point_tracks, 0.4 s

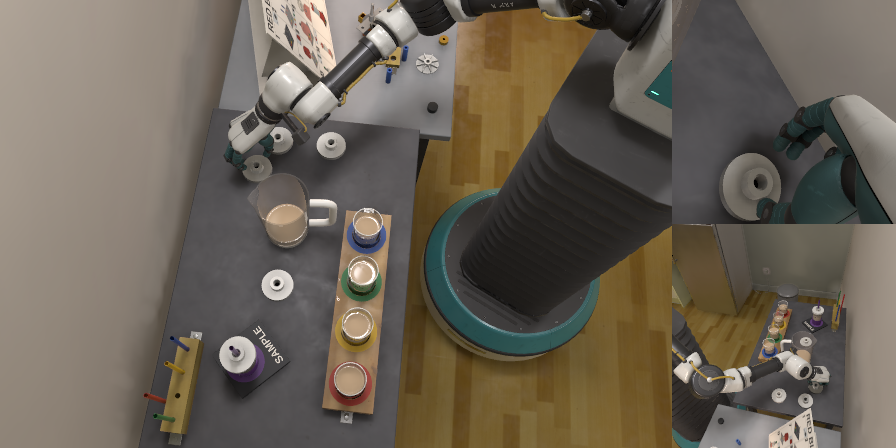R -182 -146 1354, 0 36 93, -90 40 -15, 43, tips 15 18 124, 24 76 125, 6 76 125, -10 40 66, -21 39 59. Base. Camera 1275, 0 -36 -93
0: (245.7, 129.9, 1.242)
1: (266.2, 151.5, 1.359)
2: (239.8, 162.5, 1.349)
3: (0.015, 0.018, 0.124)
4: (0.024, 0.076, 0.125)
5: (0.006, 0.076, 0.125)
6: (-0.010, 0.040, 0.066)
7: (-0.021, 0.039, 0.059)
base: (0.000, 0.000, 0.000)

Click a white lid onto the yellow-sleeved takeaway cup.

0: (246.7, 132.4, 1.251)
1: (265.8, 154.2, 1.367)
2: (241.9, 164.0, 1.358)
3: (0.015, 0.024, 0.124)
4: (0.024, 0.071, 0.125)
5: (0.006, 0.071, 0.125)
6: (-0.010, 0.041, 0.066)
